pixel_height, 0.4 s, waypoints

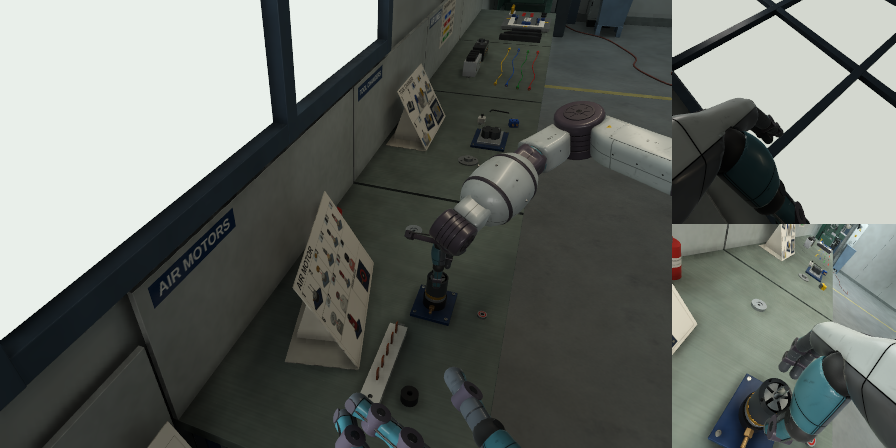R 267 874 1006, -4 100 1, 37 0 93, 69, tips 22 13 154, 33 102 155, 10 102 155. L 64 402 280, -51 -17 84, 75 39 53, 119, tips 21 14 152, 30 -130 154, 6 -130 154. Base. Camera 1003, -1 58 82, 100 2 0

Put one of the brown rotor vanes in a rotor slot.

R441262161500500500501t499499500i500500500m500499500 L412398601 B500500500
